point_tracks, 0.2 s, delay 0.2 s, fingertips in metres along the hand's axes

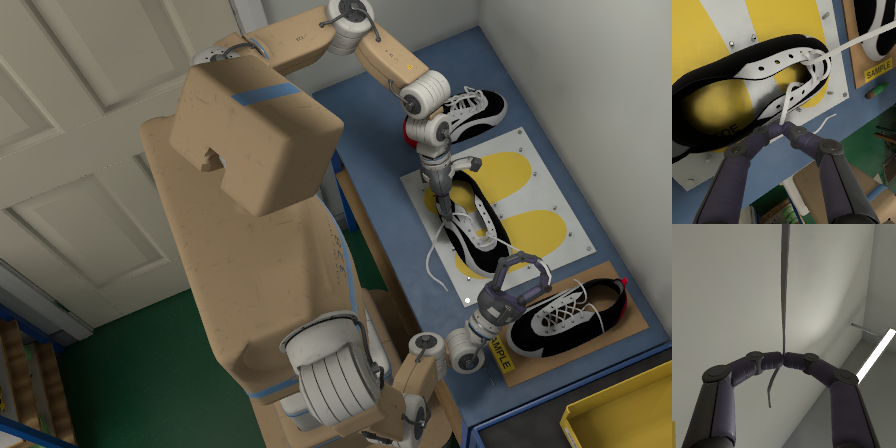R 365 60 1481, 51 -78 -37, -86 -44 -26, 0, tips 0 -8 131, 0 5 132. L 237 -22 1729, 25 70 67, -2 70 -72, 0, tips 0 4 147, 0 -8 148. Base. Camera 1660, -12 -41 -90
0: (498.2, 305.5, 1.526)
1: (541.3, 258.7, 1.484)
2: (532.5, 254.0, 1.478)
3 thumb: (0.000, -0.008, 0.131)
4 index: (0.000, 0.005, 0.132)
10: (437.7, 170.6, 1.648)
11: (447.7, 216.0, 1.722)
12: (446.9, 209.5, 1.736)
13 thumb: (0.000, 0.004, 0.147)
14 index: (0.000, -0.008, 0.148)
base: (0.000, 0.000, 0.000)

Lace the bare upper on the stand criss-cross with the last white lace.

3 thumb: (0.000, -0.001, 0.127)
4 index: (0.000, -0.005, 0.125)
10: (440.6, 177.4, 1.632)
11: (451.7, 226.7, 1.694)
12: (446.9, 222.1, 1.710)
13 thumb: (0.000, -0.007, 0.141)
14 index: (0.000, 0.009, 0.140)
